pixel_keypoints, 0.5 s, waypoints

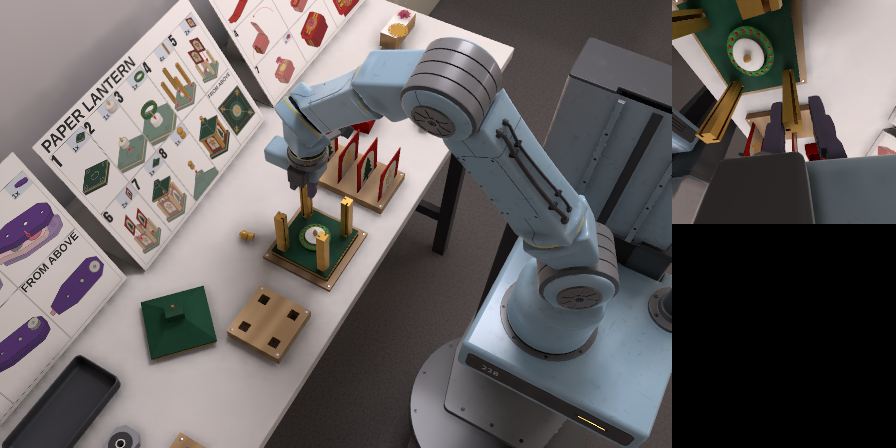R -48 -62 1295, -1 57 82, -87 -41 28, 25. Camera 1989, 0 -57 -82

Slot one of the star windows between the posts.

R474358481483434483467422481
